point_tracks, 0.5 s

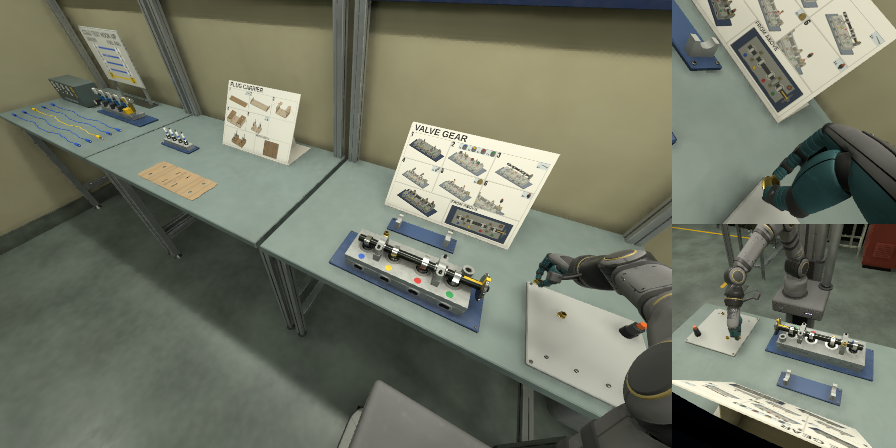R 511 140 608, 0 71 71, 32 -67 67, 1, tips 13 29 104, 13 50 105, 5 37 55. Base. Camera 597, 0 -71 -71
0: (573.2, 248.7, 0.523)
1: (540.8, 282.7, 0.600)
2: (538.8, 275.6, 0.615)
3: (0.013, 0.029, 0.104)
4: (0.013, 0.050, 0.105)
5: (0.005, 0.037, 0.055)
base: (0.000, 0.000, 0.000)

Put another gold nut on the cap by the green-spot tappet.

0: (541.6, 228.8, 0.482)
1: (513.1, 268.0, 0.559)
2: (507.9, 260.9, 0.574)
3: (0.014, 0.040, 0.101)
4: (0.015, 0.040, 0.102)
5: (0.005, 0.038, 0.053)
